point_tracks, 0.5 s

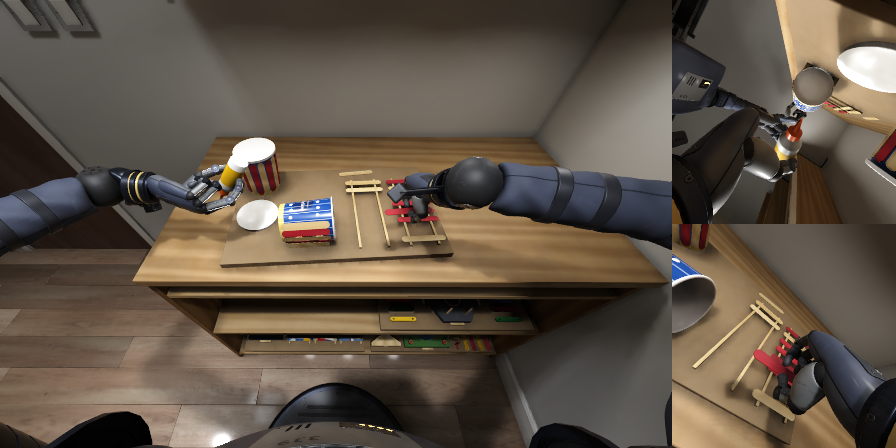R 169 -28 571, 1 58 82, -13 -81 57, 4, tips 17 33 106, 19 60 108, 6 43 66, -10 41 58, -21 40 53. L -215 -96 508, 76 -58 29, -63 -76 14, 29, tips 15 -23 125, 24 -67 125, 6 -69 126, -10 -43 55, -22 -42 50. Base. Head 1 50. Camera 520, 0 -64 -77
0: (422.6, 172.2, 0.473)
1: (409.7, 215.0, 0.564)
2: (406.5, 206.8, 0.578)
3: (0.017, 0.033, 0.106)
4: (0.019, 0.060, 0.108)
5: (0.006, 0.043, 0.066)
6: (-0.010, 0.041, 0.058)
7: (-0.021, 0.040, 0.053)
10: (174.9, 209.2, 0.473)
11: (223.7, 167.8, 0.512)
12: (237.3, 185.5, 0.505)
13: (0.015, -0.023, 0.125)
14: (0.024, -0.067, 0.125)
15: (0.006, -0.069, 0.126)
16: (-0.010, -0.043, 0.055)
17: (-0.022, -0.042, 0.050)
base: (0.000, 0.000, 0.000)
head: (0.022, 0.873)

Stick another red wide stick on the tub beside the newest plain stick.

0: (370.3, 162.4, 0.419)
1: (366.0, 204.8, 0.520)
2: (364.3, 197.0, 0.530)
3: (0.018, 0.038, 0.104)
4: (0.019, 0.056, 0.106)
5: (0.006, 0.044, 0.063)
6: (-0.011, 0.042, 0.056)
7: (-0.021, 0.041, 0.052)
10: (174.7, 209.0, 0.472)
11: (225.5, 170.3, 0.510)
12: (235.1, 182.6, 0.505)
13: (0.016, -0.033, 0.123)
14: (0.023, -0.062, 0.124)
15: (0.006, -0.064, 0.125)
head: (0.020, 0.872)
